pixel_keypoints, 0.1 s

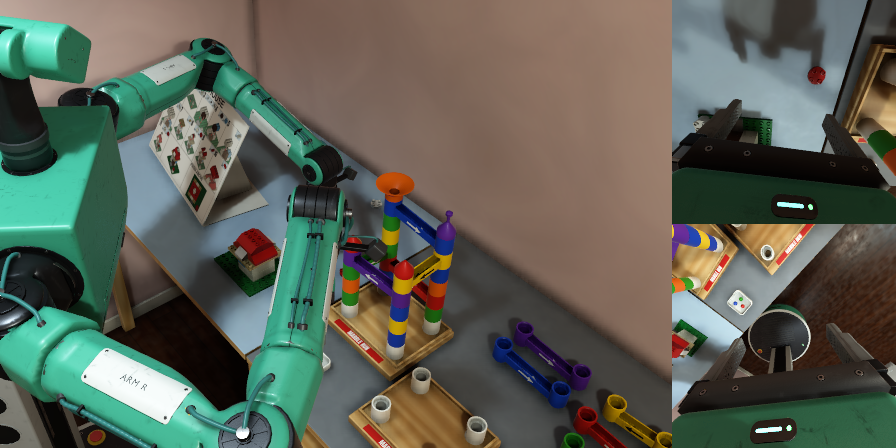R -31 139 1165, -2 76 65, 8 65 -76, 110. L -36 30 1703, -3 76 65, 55 55 -63, 110. Base. Camera 1234, 2 -76 -65

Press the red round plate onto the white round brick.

R480546500478583500482672500 L500469512513551512484504512
